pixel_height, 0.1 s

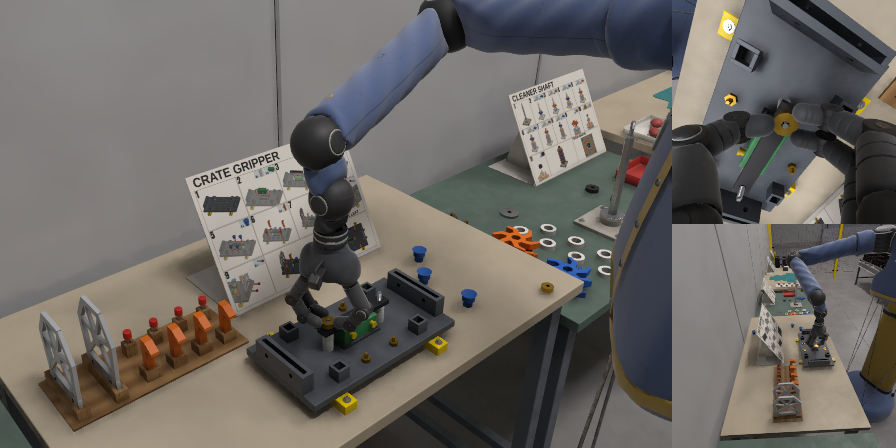R -2 826 1057, -1 100 0, -92 -1 39, 16, tips 0 -21 158, 15 18 160, -15 18 160. Base. Camera 919, 1 50 86, 100 -1 0

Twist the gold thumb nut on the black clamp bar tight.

R328323093500462500505t500497500i500503500m500504500 B500500500
